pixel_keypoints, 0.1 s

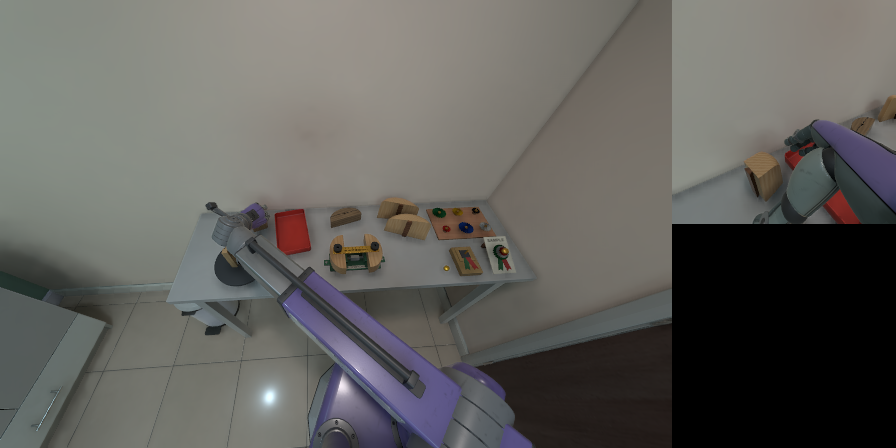R -321 -30 818, -49 14 86, 65 -59 47, 93, tips 15 -8 122, 21 102 120, 4 103 123, -13 104 120, -28 100 99. Base. Camera 789, 0 -61 -79

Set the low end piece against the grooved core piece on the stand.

R415475513398493525425472513t500500500i500500501m500501500r500500500l500500500 B500500500
